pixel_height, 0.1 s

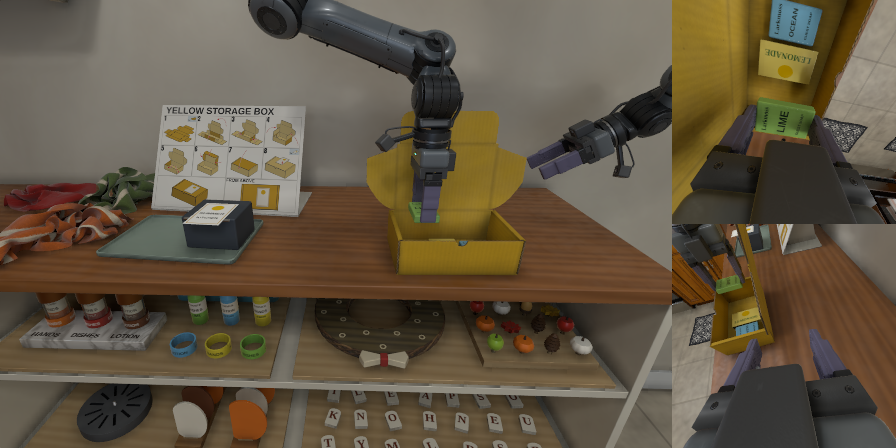R 446 217 777, -84 53 13, 14 -1 99, 70. L 171 269 668, 0 100 0, -1 0 -100, 75. Base. Camera 383, 0 41 91, 100 1 0

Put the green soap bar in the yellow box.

R539165167 L421214097500500500497 B500500500
